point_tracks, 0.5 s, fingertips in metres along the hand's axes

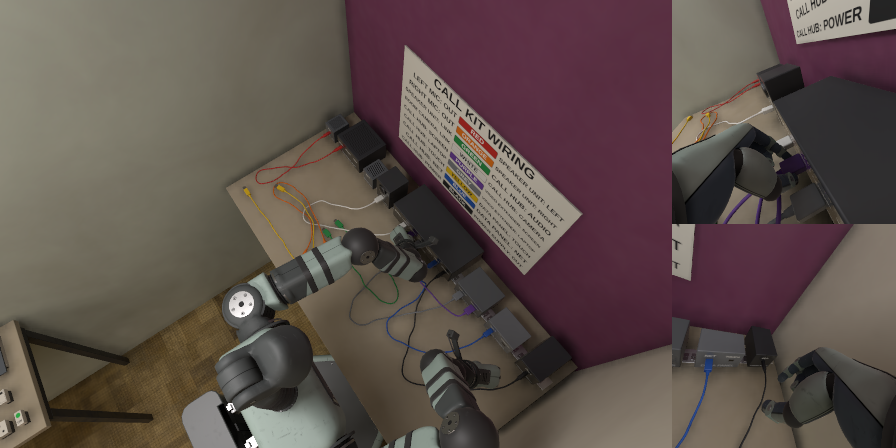R 370 366 1125, 14 20 97, 97 15 -18, 17, tips 12 19 104, 13 60 105, 6 37 63, -8 34 56. L 241 39 1461, 46 7 89, 60 71 -37, 6, tips 6 -28 103, 13 -55 106, 6 -38 54, -9 -36 48. Base. Camera 1411, -9 -42 -91
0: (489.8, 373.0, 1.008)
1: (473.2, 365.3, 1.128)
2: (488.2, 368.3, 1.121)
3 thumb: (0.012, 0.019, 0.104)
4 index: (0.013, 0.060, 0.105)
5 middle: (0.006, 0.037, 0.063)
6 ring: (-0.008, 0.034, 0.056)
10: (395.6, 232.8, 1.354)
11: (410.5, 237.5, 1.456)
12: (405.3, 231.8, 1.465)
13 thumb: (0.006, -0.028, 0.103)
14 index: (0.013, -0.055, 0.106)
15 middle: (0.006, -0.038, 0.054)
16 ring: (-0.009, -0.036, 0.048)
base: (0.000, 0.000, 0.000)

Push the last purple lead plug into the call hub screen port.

0: (490.4, 373.0, 1.009)
1: (473.7, 365.4, 1.128)
2: (488.6, 368.4, 1.122)
3 thumb: (0.013, 0.019, 0.104)
10: (396.5, 231.9, 1.349)
11: (412.1, 239.0, 1.448)
12: (404.4, 230.6, 1.463)
13 thumb: (0.013, -0.018, 0.105)
14 index: (0.013, -0.061, 0.105)
15 middle: (0.005, -0.037, 0.060)
16 ring: (-0.009, -0.034, 0.056)
base: (0.000, 0.000, -0.001)
